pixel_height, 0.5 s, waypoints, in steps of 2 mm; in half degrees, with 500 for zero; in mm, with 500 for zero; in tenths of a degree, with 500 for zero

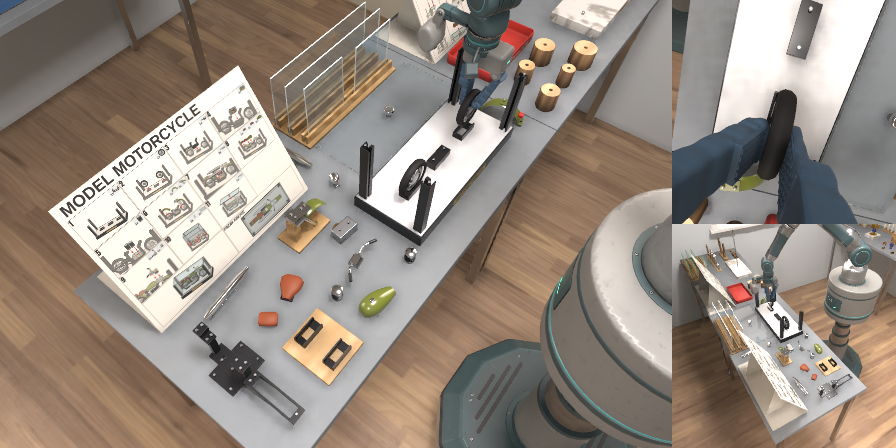R 263 815 854, 0 100 0, -78 0 62, 15. Base. Camera 1706, -2 83 55, 100 2 0

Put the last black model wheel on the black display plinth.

R466098445500499499493 B500500500
